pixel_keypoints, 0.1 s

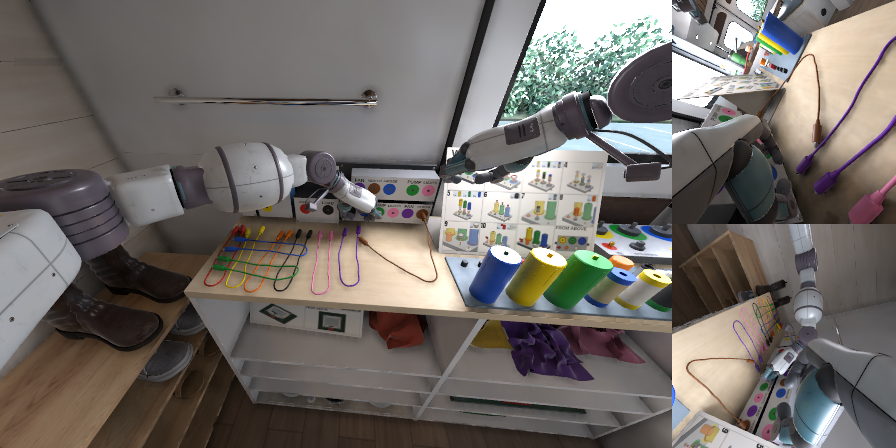R 278 -95 480, 6 25 97, -100 -4 7, 14, tips 24 34 133, 26 82 135, 9 54 93. L 78 -20 747, 9 43 90, -98 -10 14, 13, tips 24 -34 133, 26 -82 135, 9 -54 93. Base. Head 0 35. Camera 454, 0 -81 -58

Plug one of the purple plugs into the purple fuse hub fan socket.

R664384501638433500619432501t500500500i500500500m500500501 L522464508515491507528493506t500500500i500500499m500500500 B500500500
